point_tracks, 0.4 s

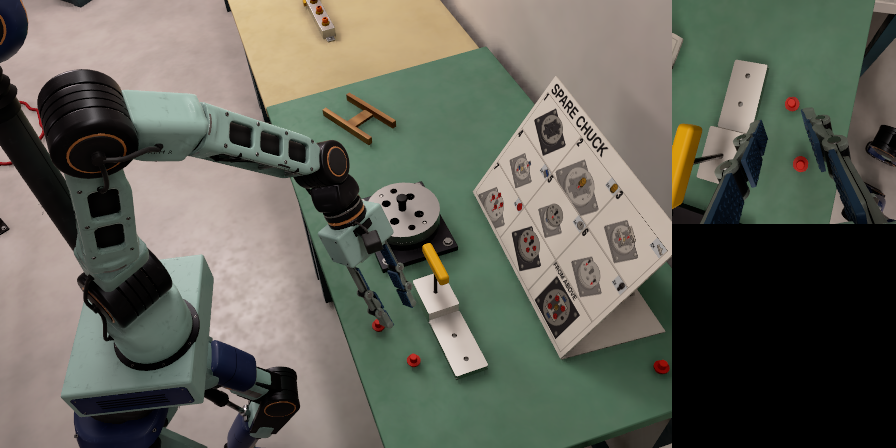R 97 136 1061, 43 80 42, -72 58 -38, 42. Base. Camera 1015, -12 -66 -75
0: (363.4, 248.0, 1.011)
1: (405.5, 292.7, 1.073)
2: (380.1, 316.2, 1.049)
base: (0.000, 0.000, 0.000)

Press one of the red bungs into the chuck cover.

0: (356.8, 281.1, 1.043)
1: (406.6, 319.0, 1.096)
2: (385.2, 346.4, 1.066)
